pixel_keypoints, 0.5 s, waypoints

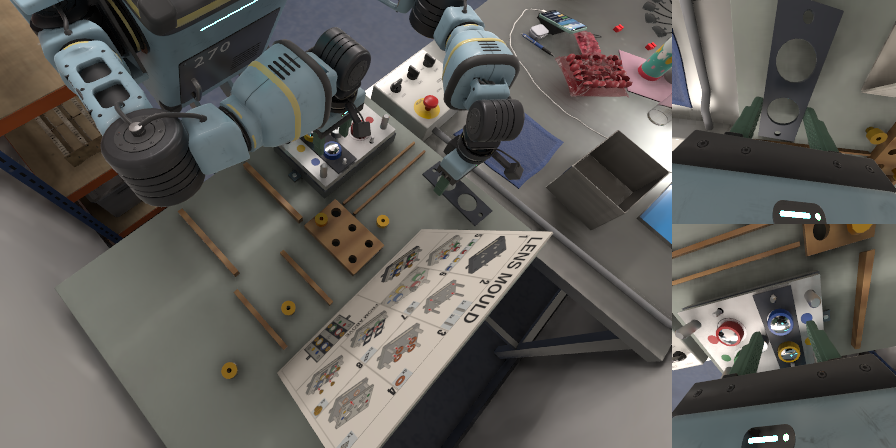R -9 -178 738, -8 37 92, -72 62 -32, 60. L 255 -95 783, -6 38 92, -77 57 -28, 58. Base. Camera 712, 6 -39 -92

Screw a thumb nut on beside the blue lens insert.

R479402393490440407466469411 L577295448552369456572346455 B500500500
